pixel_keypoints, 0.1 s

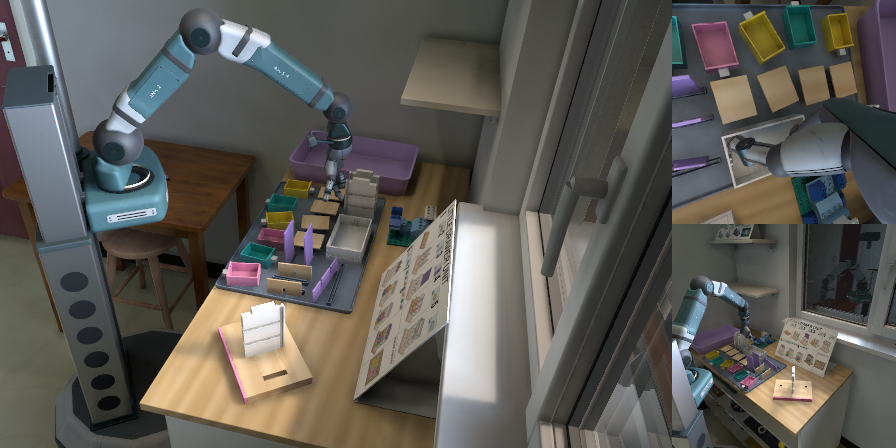R 17 -74 1473, 27 96 -1, -25 8 96, 0, tips 65 33 115, 20 47 122, 5 40 64. Base. Camera 948, 5 -82 -56

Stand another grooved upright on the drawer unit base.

R498379531516438538512441536t500500500i500500500m500500500 B500500500
